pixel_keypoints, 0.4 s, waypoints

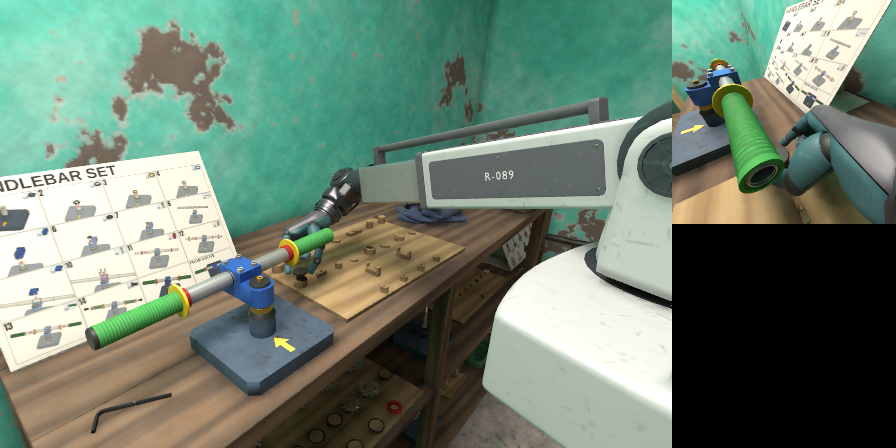R -76 93 833, 2 93 -36, -100 0 -6, 15, tips 15 24 122, 15 72 123, 6 36 87, -8 32 79, -18 32 71. Base. Camera 433, 2 -93 -36

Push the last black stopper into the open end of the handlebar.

R464486500469564500457564500t500504500i499494500m500501500r500500499l500500501 B500500500
